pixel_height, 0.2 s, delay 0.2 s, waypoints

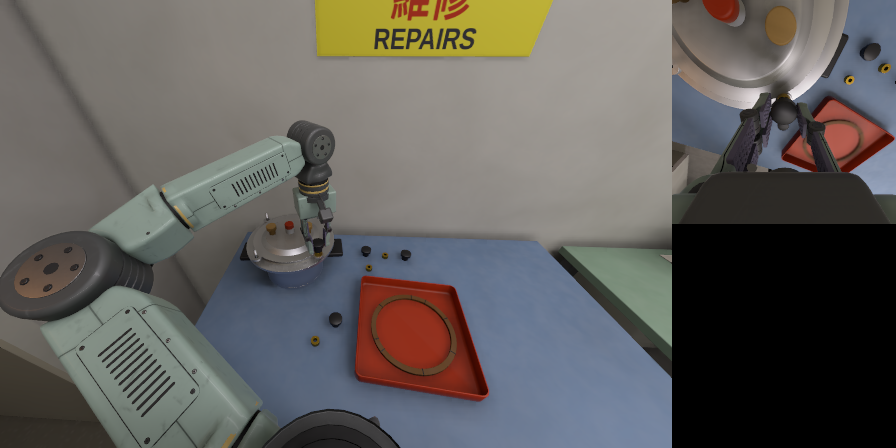R -47 381 421, 0 100 0, 93 0 37, 32. Base. Camera 561, 0 61 79, 100 0 0

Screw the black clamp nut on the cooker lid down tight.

R317240181500604500491 B499500500
